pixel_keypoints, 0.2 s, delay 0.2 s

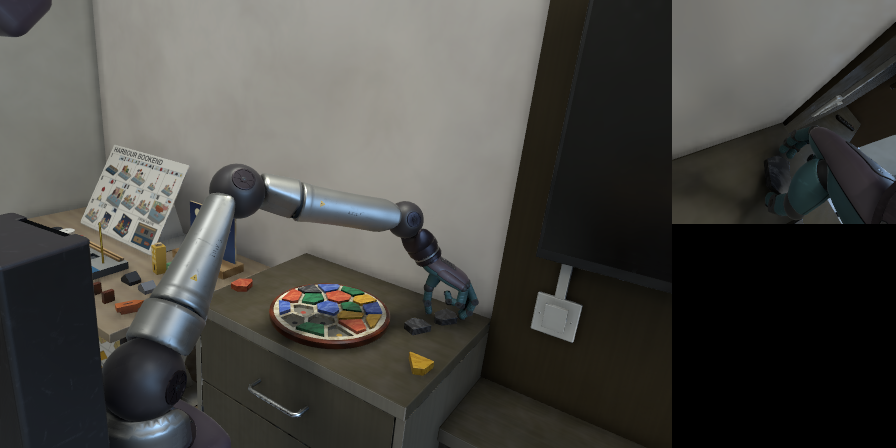R 243 191 1111, -6 94 32, 99 9 -6, 58, tips 15 10 124, 24 84 125, 7 83 125, -10 40 66, -21 39 60. Base. Camera 548, 6 -94 -32

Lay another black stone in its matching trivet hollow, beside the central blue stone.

R616557502588627502627632501t500500500i500499500m500500500l500500500
